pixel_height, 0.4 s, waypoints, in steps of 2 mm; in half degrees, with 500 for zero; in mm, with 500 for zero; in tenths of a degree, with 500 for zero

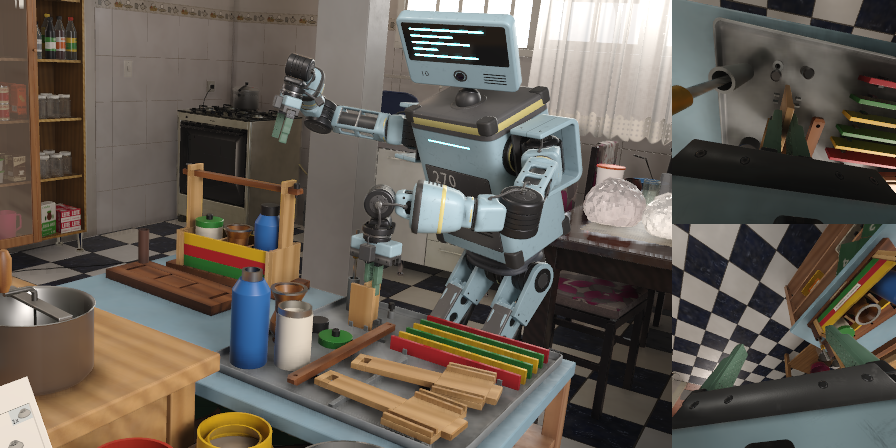R -149 261 2145, -23 97 -6, 25 0 -97, 110. L 121 532 1593, -1 100 1, 80 1 -60, 8. Base. Camera 1397, 2 23 97, 100 -7 0

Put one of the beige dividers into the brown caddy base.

R279135568500500500500 L371286436499500499492
